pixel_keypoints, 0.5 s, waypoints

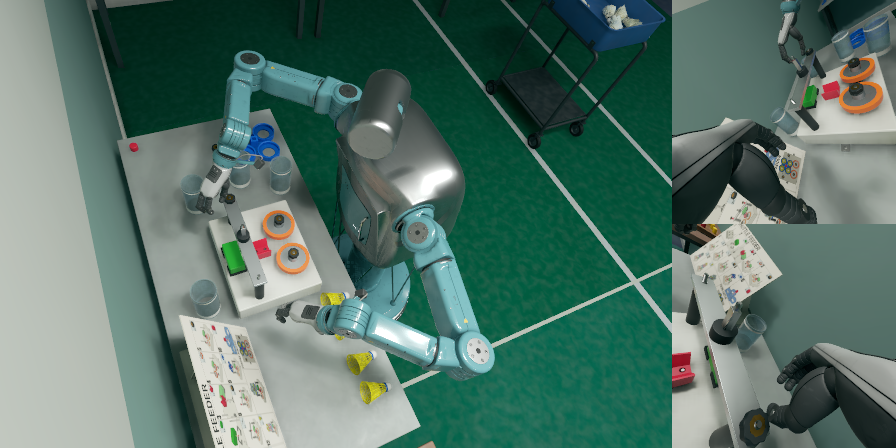R -341 -58 1299, -14 51 85, -59 64 -49, 31, tips 15 28 123, 21 74 125, 4 74 125. L -83 250 1143, -13 51 85, 93 37 -8, 85, tips 15 3 125, 21 -97 126, 4 -96 125. Base. Camera 1330, 13 -51 -85

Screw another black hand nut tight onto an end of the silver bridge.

R376432500390456506369484494t498466500i500500500m500500500 L470620500485656500450634500t500500500i500500500m500500500 B500500500
